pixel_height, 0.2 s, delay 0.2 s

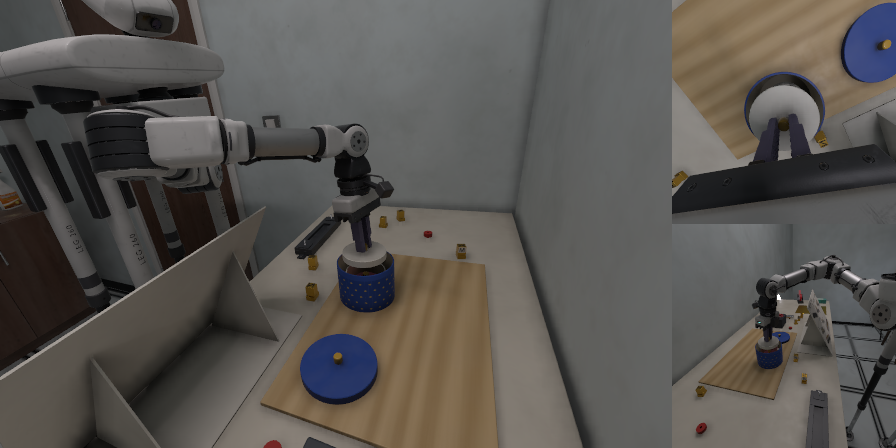R 33 317 594, 8 99 -7, -60 -1 -80, 15. Base. Camera 461, -4 40 91, 100 9 0

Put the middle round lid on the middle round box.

R363248133500500500497 B500500500
